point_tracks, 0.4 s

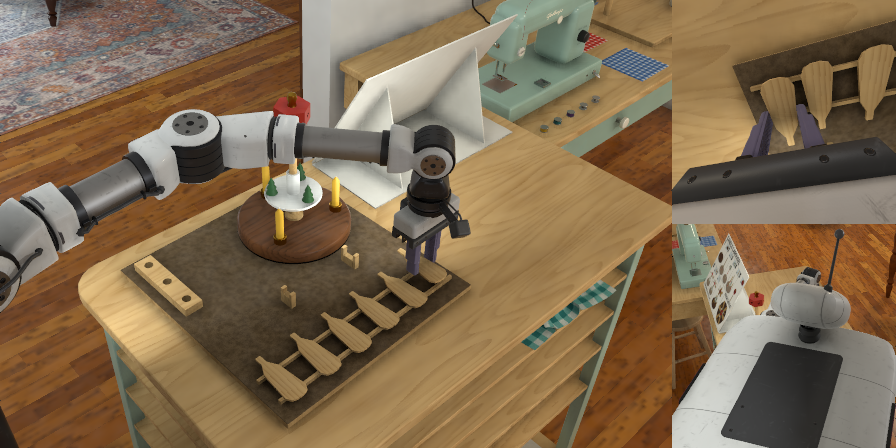R 145 62 1325, -1 76 65, -73 44 -53, 34. Base. Camera 947, 2 -77 -64
0: (426.6, 204.4, 1.248)
1: (431.2, 252.2, 1.340)
2: (409.9, 266.9, 1.311)
base: (0.000, 0.000, 0.000)

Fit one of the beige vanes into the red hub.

0: (374.2, 160.8, 1.197)
1: (388.8, 215.0, 1.281)
2: (379.0, 221.0, 1.274)
